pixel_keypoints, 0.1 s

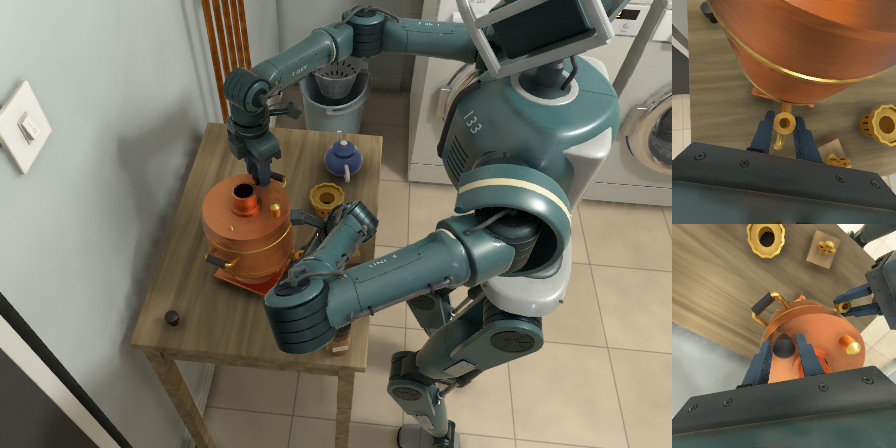R -154 -100 1133, -1 61 79, 64 61 -47, 35. L -69 69 1174, -51 35 79, 40 -71 57, 27. Base. Camera 1074, 2 -62 -79

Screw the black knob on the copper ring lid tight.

R416357500415413499429434501 L495519501471537499462559502 B500500500
